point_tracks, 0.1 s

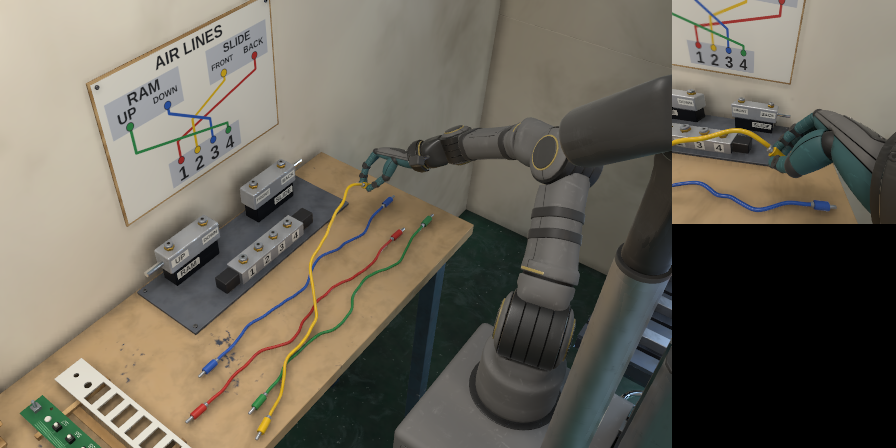R 65 -86 1452, -58 74 34, -56 -67 49, 8, tips 12 28 104, 17 48 106, 4 49 105. Base. Camera 1900, 0 -73 -68
0: (400.9, 137.4, 1.411)
1: (370.0, 186.5, 1.446)
2: (362.1, 177.9, 1.459)
3: (0.012, 0.028, 0.104)
4: (0.017, 0.048, 0.106)
5: (0.004, 0.049, 0.105)
base: (0.000, 0.000, 0.000)

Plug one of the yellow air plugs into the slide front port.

0: (383.5, 134.8, 1.430)
1: (339.9, 173.4, 1.446)
2: (335.9, 166.9, 1.457)
3: (0.015, 0.047, 0.097)
4: (0.016, 0.035, 0.101)
5: (0.004, 0.044, 0.103)
